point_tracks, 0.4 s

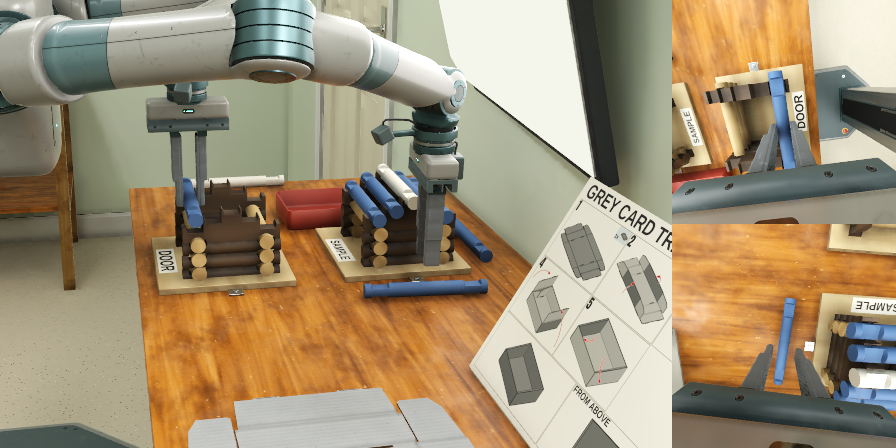R 144 44 1536, -2 94 33, -14 -33 93, 40. L -242 -44 1620, -2 94 33, -97 6 -22, 23. Base. Camera 620, 2 -94 -33
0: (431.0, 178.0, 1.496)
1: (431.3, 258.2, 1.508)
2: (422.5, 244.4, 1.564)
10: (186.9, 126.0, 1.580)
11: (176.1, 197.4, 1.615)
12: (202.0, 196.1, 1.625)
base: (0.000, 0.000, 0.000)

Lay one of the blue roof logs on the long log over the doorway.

0: (429.8, 191.4, 1.504)
1: (430.2, 271.1, 1.515)
2: (421.4, 256.9, 1.572)
10: (186.7, 136.7, 1.586)
11: (182.9, 207.3, 1.624)
12: (195.0, 206.6, 1.628)
